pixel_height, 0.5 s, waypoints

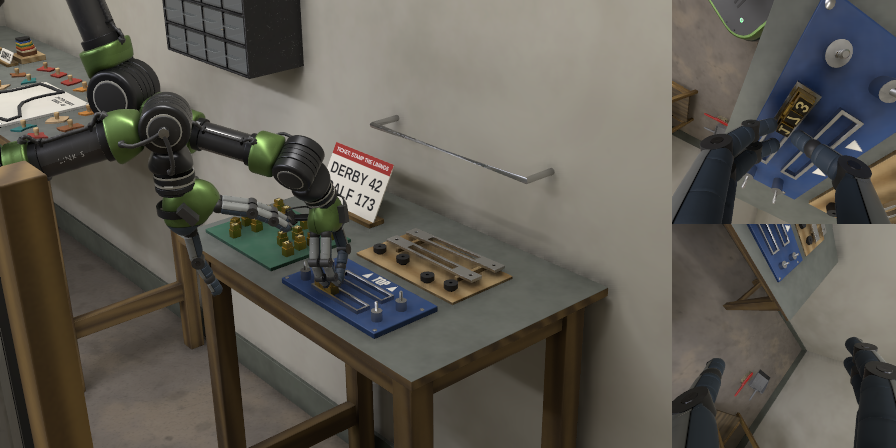R -161 659 1375, 67 74 6, 74 -67 7, 126, tips 0 -75 146, 12 74 147, -12 74 147. L -39 848 1659, 9 97 -22, 47 15 87, 12, tips 0 16 145, 12 -16 147, -12 -11 145. Base. Camera 888, -2 41 91, 100 4 0

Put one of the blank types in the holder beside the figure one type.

R247253229i500500500m500500500 L331264061502496502505t500501500i500499500m500495501 B500500500
